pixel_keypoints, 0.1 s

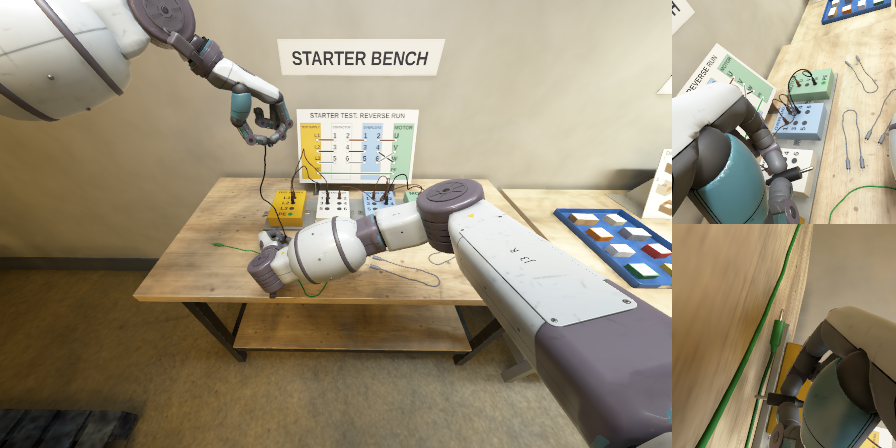R -174 46 814, 45 -22 86, -85 -39 35, 0, tips 23 44 132, 27 70 135, 9 54 80. L -156 -187 523, 4 78 63, -83 38 -42, 0, tips 24 -44 133, 27 -70 135, 9 -56 79. Base. Head 0 43. Camera 623, 0 -73 -68

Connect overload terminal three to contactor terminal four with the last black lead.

R427532499t502507497i502491495m500502498 L419290500428381497438377503t501492497i502509495m500500500 B500500500 E501500
